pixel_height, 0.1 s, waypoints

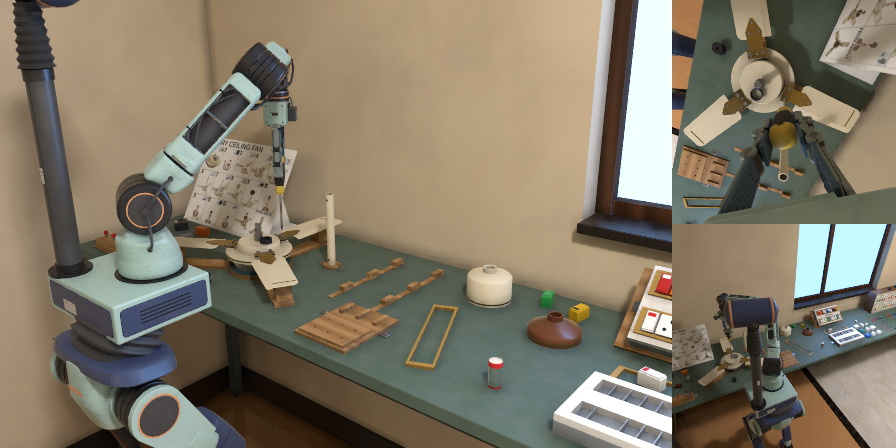R -166 417 1756, -2 100 -1, 8 1 100, 31. Base. Camera 689, -1 31 95, 100 3 0

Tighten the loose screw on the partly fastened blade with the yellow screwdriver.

R278168269500467500491
